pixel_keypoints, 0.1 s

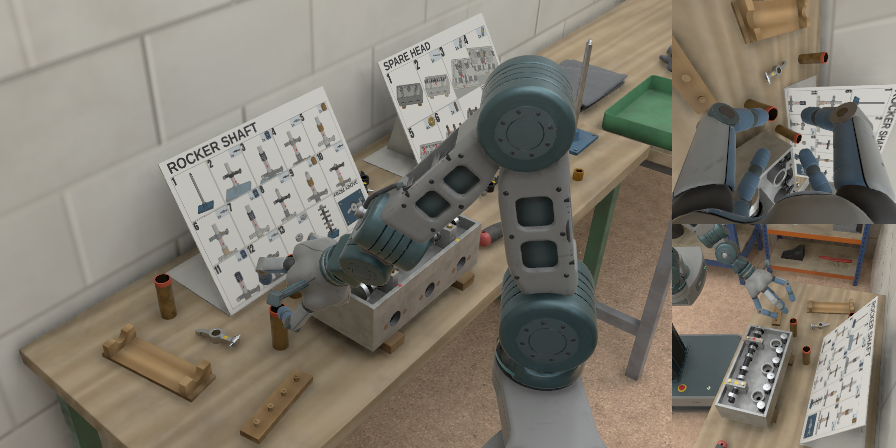R -69 100 1181, -44 25 86, 23 -90 38, 65, tips 0 -41 158, 43 0 158, 0 43 158, -42 0 158. Base. Camera 908, -1 -82 -57

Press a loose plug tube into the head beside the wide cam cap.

R486588512447638513458576508t500504498i494500498m500494498r506500498 B500500500
